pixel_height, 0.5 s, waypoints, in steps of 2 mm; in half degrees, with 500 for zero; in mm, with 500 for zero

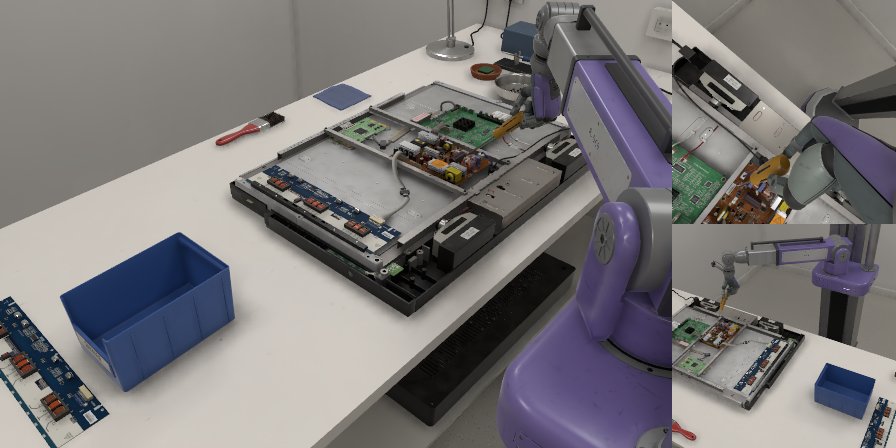R 381 596 1168, -46 75 48, 53 67 -53, 3, tips 17 29 122, 16 61 122, 7 33 70, -8 29 64, -18 31 57. Camera 1596, -1 59 80, 100 2 0

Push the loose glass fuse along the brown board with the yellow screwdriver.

R520118500500500500497t501532485i506467486m500500501r500500500l501500500
